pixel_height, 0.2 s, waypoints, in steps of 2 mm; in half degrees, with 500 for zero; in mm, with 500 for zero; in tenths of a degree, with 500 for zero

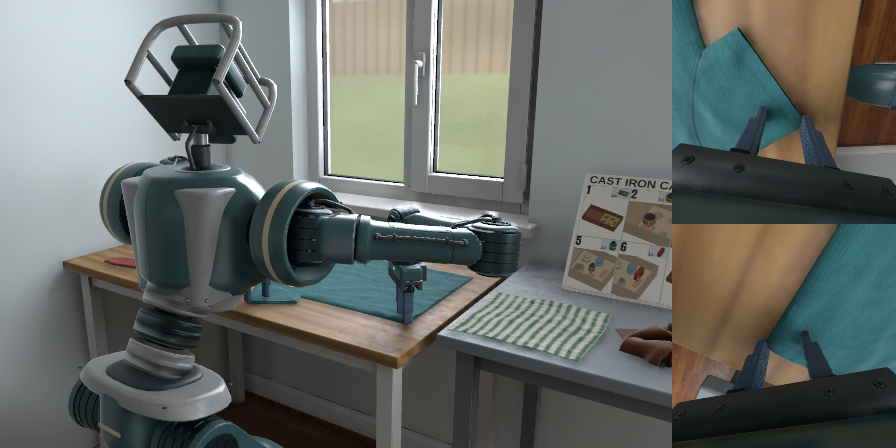R 146 514 1245, 1 100 0, -16 0 99, 39. L -196 513 1373, 1 100 -1, -77 0 -64, 40. Base. Camera 1291, 0 24 97, 100 1 0

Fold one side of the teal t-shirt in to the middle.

R403314387 L256294388501500501500 B500500500
